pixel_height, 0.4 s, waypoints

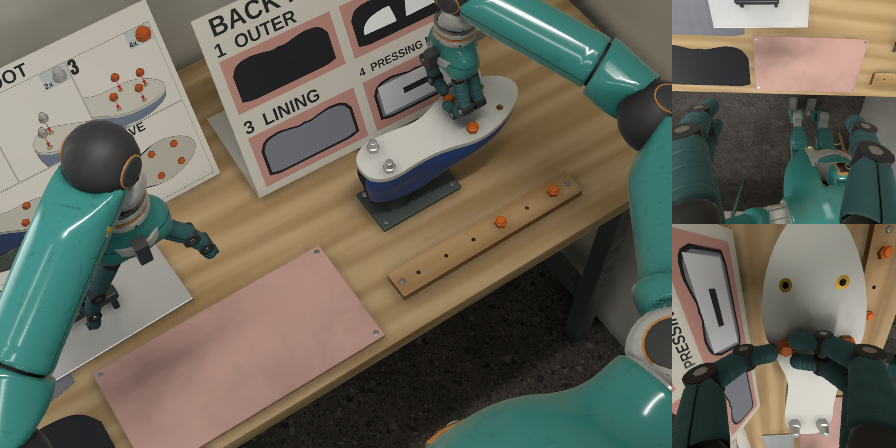R 120 1248 972, -1 100 0, 54 0 -84, 10, tips 0 -14 129, 12 12 131, -12 13 131. L -246 1029 560, 0 100 0, 86 0 52, 126, tips 0 75 145, 12 -74 147, -12 -74 147. Base. Camera 1386, -3 85 52, 100 4 0

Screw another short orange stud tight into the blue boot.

R447099138500504500495t500500500i500499500m500492500 L148279357
